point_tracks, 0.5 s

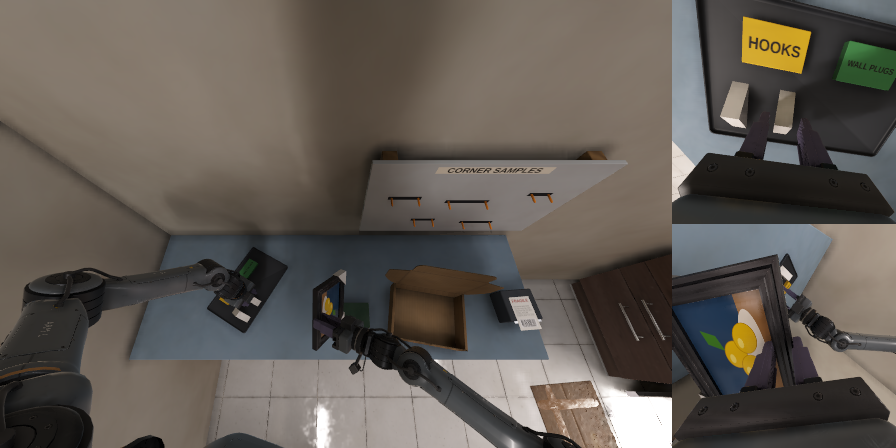R -46 297 734, -84 -16 53, -55 19 -81, 26. L -338 285 935, 0 45 89, 48 -78 40, 40. Base. Head 15 63. Camera 1008, 0 -45 -89
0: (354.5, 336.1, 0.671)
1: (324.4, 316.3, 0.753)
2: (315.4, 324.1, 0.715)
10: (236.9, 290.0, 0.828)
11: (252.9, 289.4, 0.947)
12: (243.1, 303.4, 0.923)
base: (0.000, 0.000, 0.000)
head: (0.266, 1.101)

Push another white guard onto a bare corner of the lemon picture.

0: (354.5, 336.2, 0.670)
1: (322.0, 318.4, 0.742)
2: (318.0, 321.9, 0.725)
10: (239.1, 291.5, 0.847)
11: (254.5, 290.7, 0.966)
12: (245.0, 304.4, 0.942)
head: (0.268, 1.101)
